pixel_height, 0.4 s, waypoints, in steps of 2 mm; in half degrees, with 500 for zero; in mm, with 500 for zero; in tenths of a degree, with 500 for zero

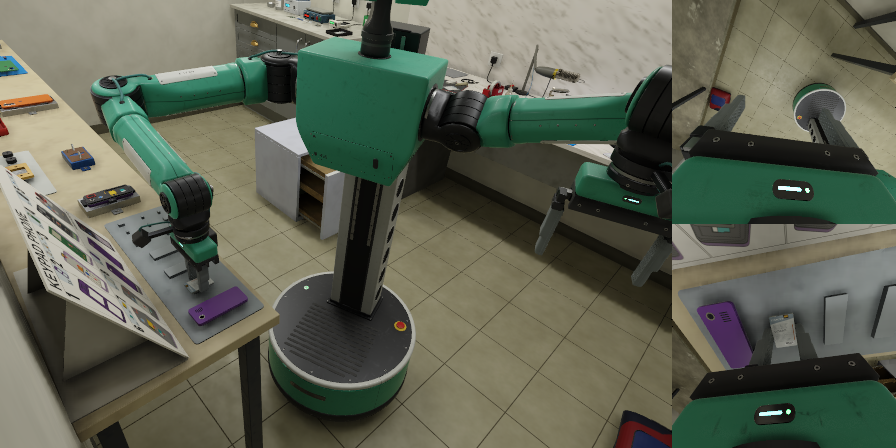R -236 635 647, 0 100 0, -69 0 73, 33. L 368 331 421, 0 100 0, -90 0 43, 110. Base. Camera 1521, 5 58 81, 100 -9 0

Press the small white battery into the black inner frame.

R190260462500500500490 L588258595500500500500 B500500500
